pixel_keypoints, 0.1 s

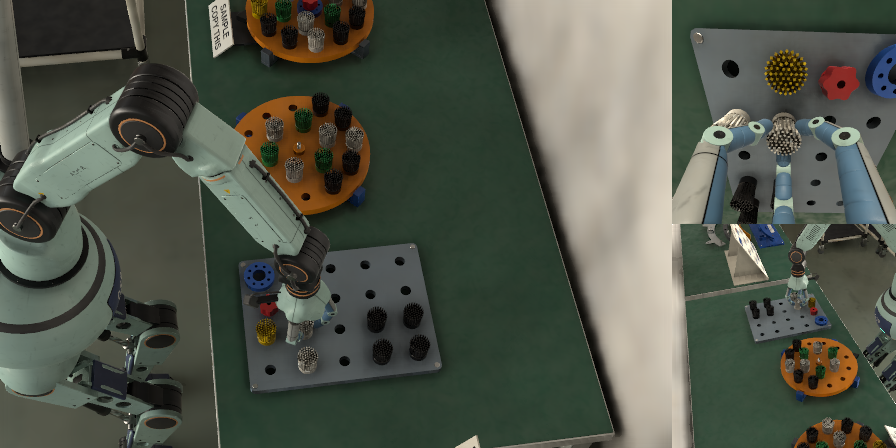R -59 181 1768, -2 53 85, 35 -79 50, 29, tips 0 -22 146, 19 12 146, -19 11 146. Base. Camera 1649, 3 -53 -85

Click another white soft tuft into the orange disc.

R465585482463645485470621481t500519491i476485484m526486484
